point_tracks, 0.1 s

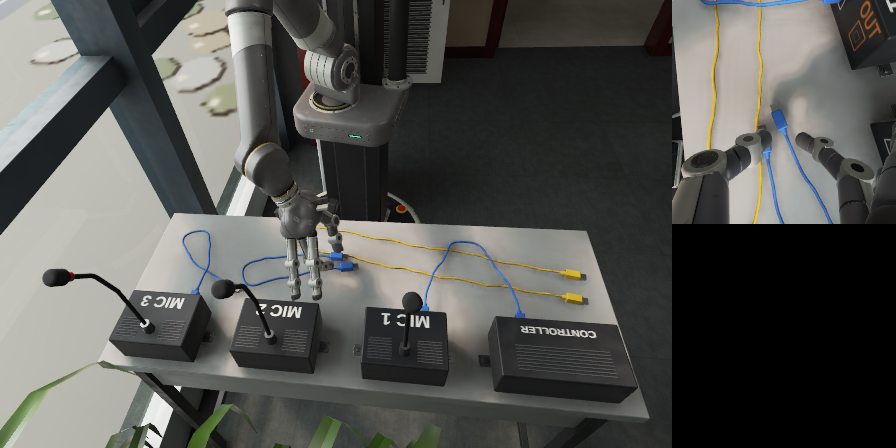R -10 70 983, 49 70 52, -38 71 -59, 28, tips 0 -27 176, 30 124 157, 0 25 178, -30 125 157. Base. Camera 831, -8 -66 -74
0: (302.9, 216.5, 0.921)
1: (334.5, 245.3, 0.998)
2: (326.3, 261.1, 0.969)
3: (0.000, -0.027, 0.176)
4: (0.030, 0.124, 0.157)
5: (0.000, 0.025, 0.178)
6: (-0.030, 0.125, 0.157)
base: (0.000, 0.000, 0.000)

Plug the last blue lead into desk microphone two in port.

0: (308.3, 211.3, 0.923)
1: (339.5, 240.2, 1.000)
2: (331.3, 255.9, 0.972)
3: (0.000, -0.027, 0.175)
6: (-0.030, 0.124, 0.157)
